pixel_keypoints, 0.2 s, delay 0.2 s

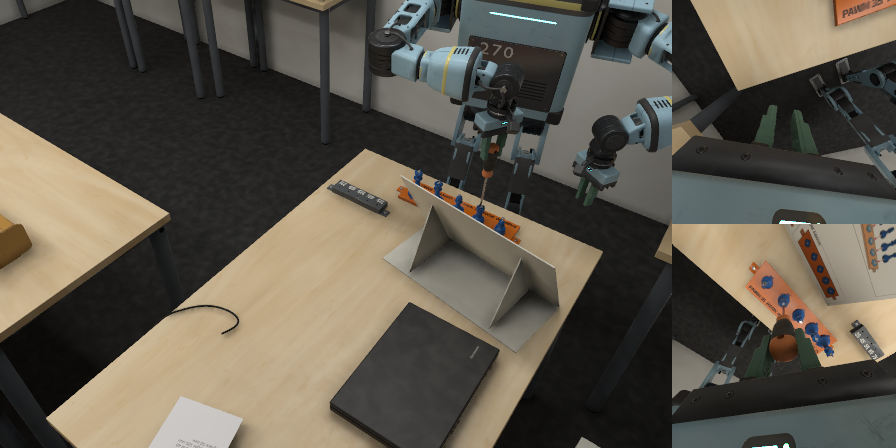R 402 -184 1519, 0 72 69, -93 26 -27, 31. L 669 -71 1581, -1 72 69, -39 -64 66, 21. Base. Camera 1898, 0 -73 -69

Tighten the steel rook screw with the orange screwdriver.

R663327493657385491651388496 L759407499740453499751466499 B500500500
